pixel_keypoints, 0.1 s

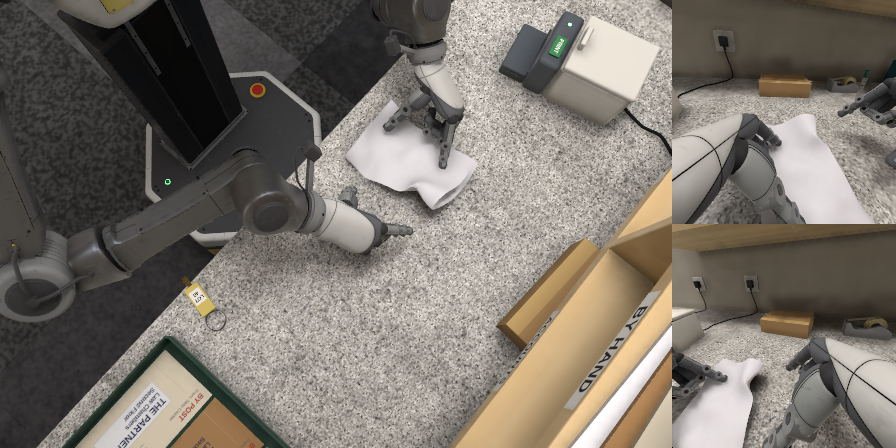R 73 -23 914, 40 -24 88, 76 63 -17, 68, tips 9 -7 133, 16 109 135, 7 47 80, -11 44 72. L 143 -142 982, -36 66 66, -83 -55 11, 71, tips 9 9 133, 16 -110 135, 7 -47 80, -11 -44 71. Camera 953, -1 -23 -97

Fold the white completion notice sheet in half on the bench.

R516484502520440504559487506t501506500i500498500m500500500r500500500 L612297500556359500601402500t500500500i500500500m500500500r500500499
